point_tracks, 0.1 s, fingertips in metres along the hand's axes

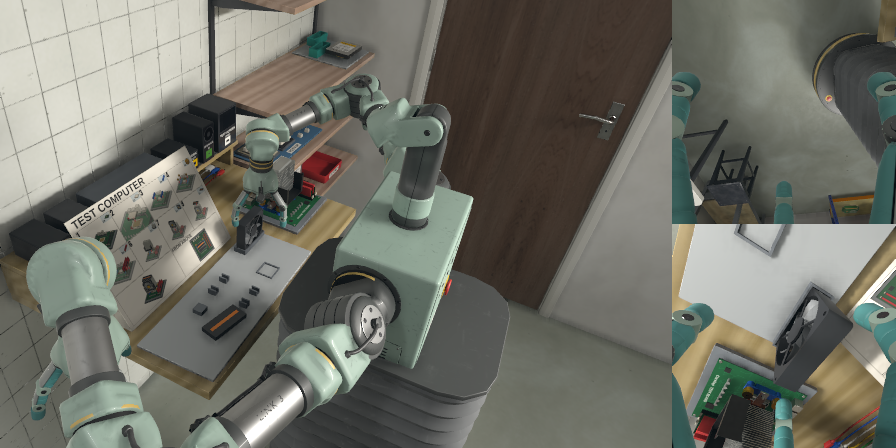R -208 -27 1474, -12 79 60, -91 -32 25, 127, tips 0 -71 146, 62 36 147, -62 36 147. L -337 245 782, -11 79 60, 9 -59 80, 142, tips 0 82 147, 71 -41 147, -71 -41 147. Base. Camera 1011, 12 -79 -60
0: (259.8, 176.0, 1.402)
1: (282.4, 221.9, 1.456)
2: (235.0, 204.7, 1.492)
3 thumb: (0.000, -0.071, 0.146)
4 index: (0.062, 0.036, 0.147)
5 middle: (-0.062, 0.036, 0.147)
10: (87.8, 337.4, 0.709)
11: (123.7, 348.8, 0.846)
12: (74.5, 444.5, 0.717)
13 thumb: (0.000, 0.082, 0.147)
14 index: (0.071, -0.041, 0.147)
15 middle: (-0.071, -0.041, 0.147)
base: (0.000, 0.000, 0.000)

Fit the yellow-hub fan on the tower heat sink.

0: (260.1, 181.0, 1.410)
1: (282.6, 226.5, 1.464)
2: (235.4, 209.2, 1.500)
3 thumb: (0.000, -0.072, 0.147)
